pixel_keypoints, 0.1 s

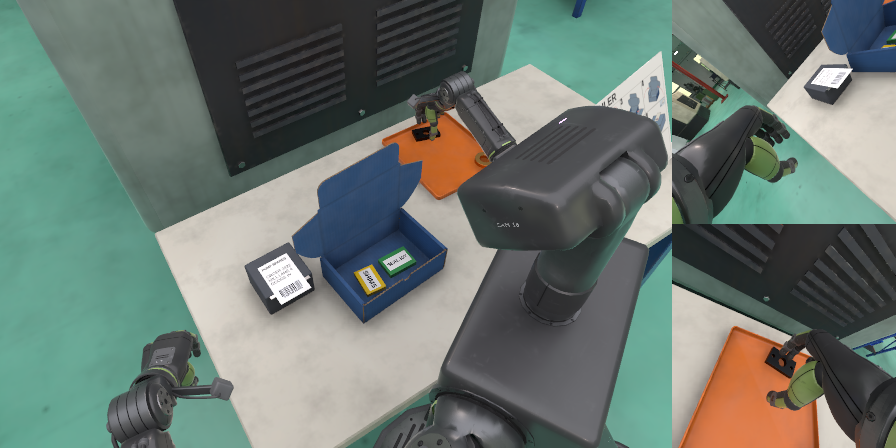R 257 -273 1381, 5 64 77, -26 -73 63, 61, tips 15 9 125, 24 85 125, 7 85 125, -10 40 67, -21 39 59. L -252 250 860, 2 49 87, 16 86 -49, 32, tips 15 -23 124, 21 -70 125, 4 -70 125, -12 -71 122, -27 -73 109. Base. Camera 989, -6 -63 -77

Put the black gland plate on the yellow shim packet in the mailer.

R592298532594363530583335532t500500500i500500500m500500500r500500499l500500500 L336683500357734499357686502t500500500m500500500r500501500
